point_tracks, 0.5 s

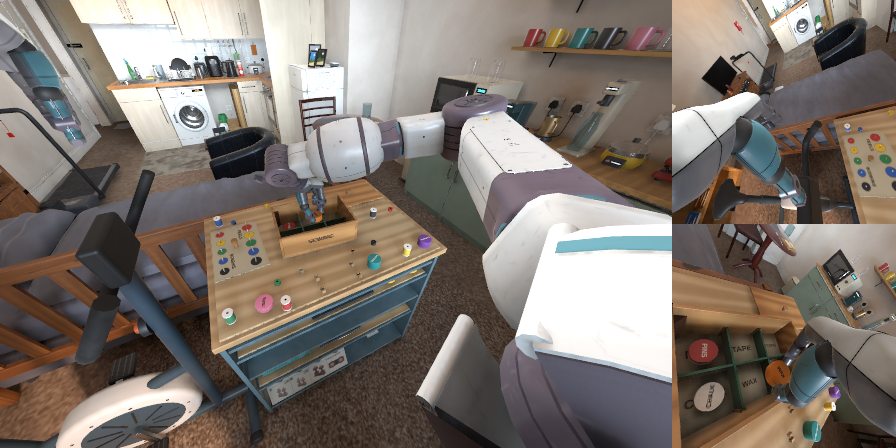R -67 -38 788, 19 81 55, 43 -58 69, 23, tips 21 28 153, 22 86 155, 9 56 78. L -491 -178 412, 0 76 65, 73 44 -52, 119, tips 22 14 152, 30 -130 154, 6 -130 154. Camera 620, 0 -77 -64
0: (306.9, 181.0, 0.722)
1: (312.8, 215.5, 0.773)
2: (318.8, 208.9, 0.803)
3: (0.021, 0.028, 0.153)
4: (0.022, 0.086, 0.155)
5: (0.009, 0.056, 0.078)
10: (7.1, 42.4, 0.335)
11: (73.2, 135.1, 0.376)
12: (64.6, 118.6, 0.448)
13: (0.022, 0.014, 0.152)
14: (0.030, -0.130, 0.154)
15: (0.006, -0.130, 0.154)

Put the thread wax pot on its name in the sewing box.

0: (307.5, 191.1, 0.748)
1: (314.3, 222.7, 0.804)
2: (318.0, 218.3, 0.824)
3: (0.022, 0.039, 0.151)
4: (0.024, 0.076, 0.153)
10: (7.0, 42.4, 0.335)
11: (73.2, 135.1, 0.376)
12: (64.5, 118.6, 0.448)
